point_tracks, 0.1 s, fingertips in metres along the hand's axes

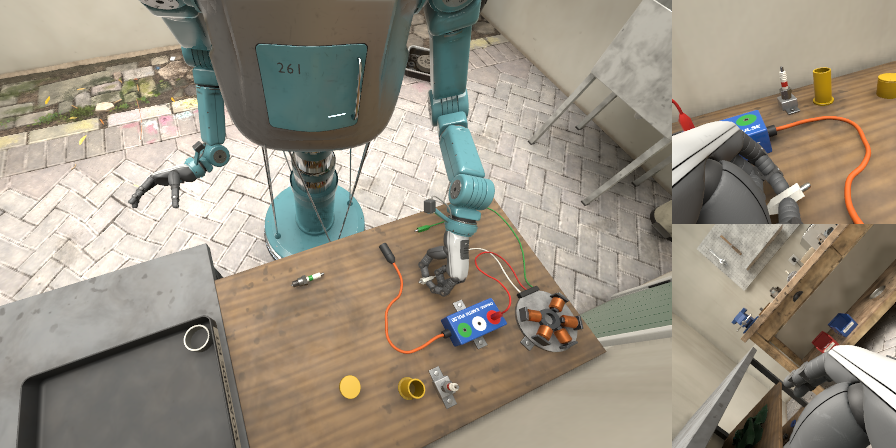R -487 -57 818, -9 87 -49, -100 -7 6, 96, tips 15 -12 123, 21 106 124, 4 106 125. L 203 132 696, -52 57 64, -37 -82 43, 0, tips 18 -35 106, 18 -56 108, 7 -45 63. Base. Camera 1460, 5 -47 -88
0: (169.5, 167.0, 0.876)
1: (174.5, 203.2, 0.814)
2: (133.1, 200.5, 0.821)
3 thumb: (0.015, -0.012, 0.123)
4 index: (0.021, 0.106, 0.124)
5 middle: (0.004, 0.106, 0.125)
10: (465.6, 254.3, 0.619)
11: (421.8, 276.7, 0.700)
12: (426.3, 284.8, 0.691)
13 thumb: (0.018, -0.035, 0.106)
14 index: (0.018, -0.056, 0.108)
15 middle: (0.007, -0.045, 0.063)
base: (0.000, 0.000, 0.000)

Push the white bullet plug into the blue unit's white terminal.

0: (169.4, 166.9, 0.876)
1: (174.5, 203.1, 0.814)
2: (133.0, 200.4, 0.821)
10: (468.6, 252.7, 0.592)
11: (427.1, 276.3, 0.680)
12: (431.5, 284.4, 0.671)
13 thumb: (0.019, -0.048, 0.098)
14 index: (0.022, -0.042, 0.100)
15 middle: (0.007, -0.045, 0.062)
